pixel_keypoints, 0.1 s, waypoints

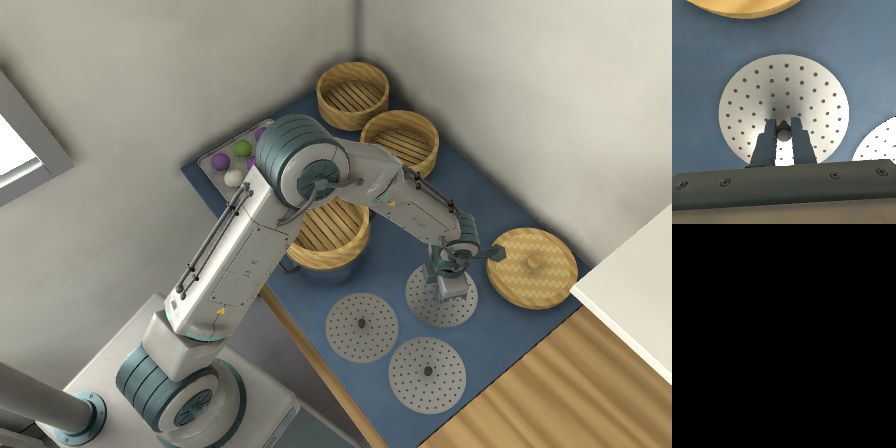R 218 135 1096, 7 51 86, 17 84 -51, 15. Camera 1042, -5 -51 -86

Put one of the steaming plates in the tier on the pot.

R610536447601571449605585456
